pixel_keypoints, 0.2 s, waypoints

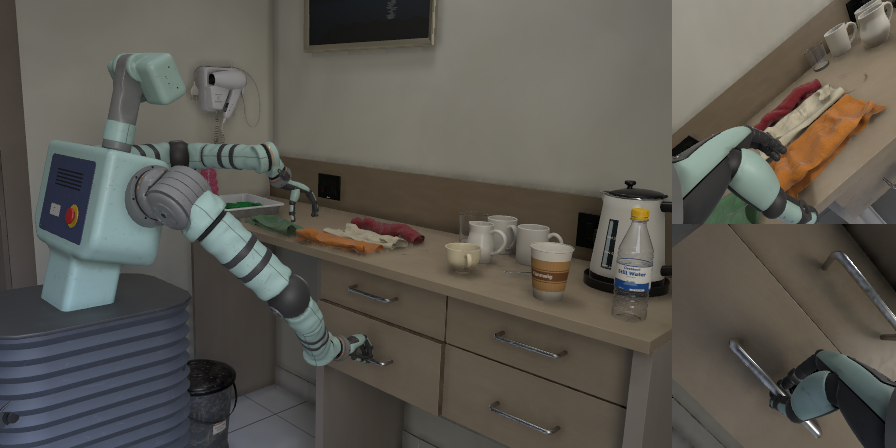R 80 364 1724, 41 72 55, 60 -67 43, 0, tips 13 36 103, 18 44 106, 4 40 105. L -89 -24 1797, 14 98 13, -73 19 -66, 68, tips 13 1 105, 17 -79 105, 3 -79 105. Base. Camera 1259, 2 -98 -20

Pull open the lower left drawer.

R504659491520705492524697492t503528483i497474486m500490494 L460422499456489500477481497t500500500i500500500m500500500 B500500500
